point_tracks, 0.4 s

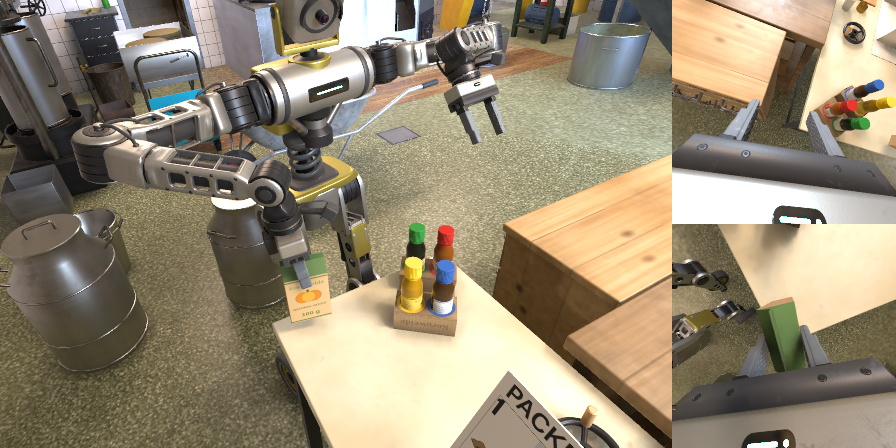R -64 94 797, 20 77 61, 26 56 -79, 43. L 338 -202 922, 39 92 4, -84 37 -40, 66. Base. Camera 696, -7 -80 -59
0: (284.5, 224.1, 0.724)
1: (298.6, 261.3, 0.822)
2: (304.9, 282.7, 0.772)
10: (466.3, 82.3, 0.917)
11: (473.0, 138.1, 0.904)
12: (499.6, 127.2, 0.939)
base: (0.000, 0.000, 0.000)

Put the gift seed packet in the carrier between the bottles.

0: (315.5, 198.2, 0.741)
1: (329.3, 239.8, 0.833)
2: (330.3, 257.2, 0.789)
10: (466.5, 82.4, 0.917)
11: (473.2, 138.1, 0.904)
12: (499.8, 127.2, 0.939)
